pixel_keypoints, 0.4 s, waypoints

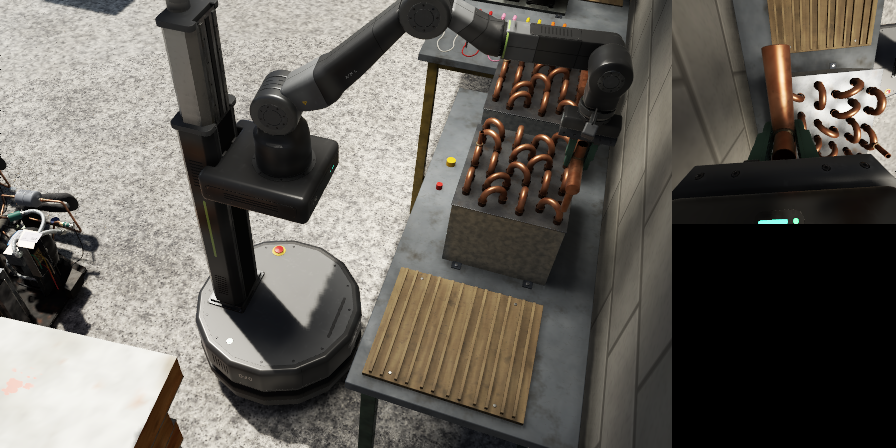R 514 -134 1355, 0 68 73, -94 -25 23, 27. Base. Camera 1254, 0 -68 -73

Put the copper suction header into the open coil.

R755320560743386559735384554 B500500500
